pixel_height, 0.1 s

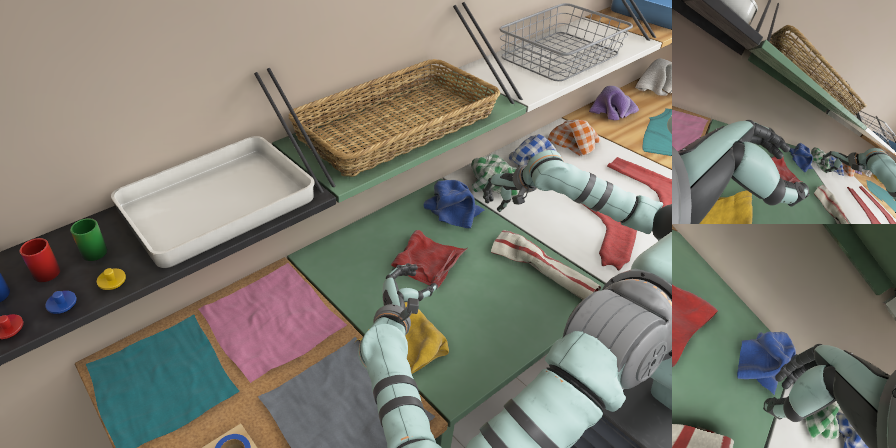R 365 940 1174, -8 99 11, -57 -13 81, 24, tips 13 21 105, 18 58 105, 4 58 106. L 133 820 799, 80 17 57, 58 0 -82, 45, tips 13 -11 104, 18 -68 105, 3 -68 105. Base. Camera 1028, -3 65 76, 100 4 0

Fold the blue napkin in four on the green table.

R494202081498500499501t500500500i500501500m500500500 L421278208500500500501t500500500i500500500m500500500 B500500500
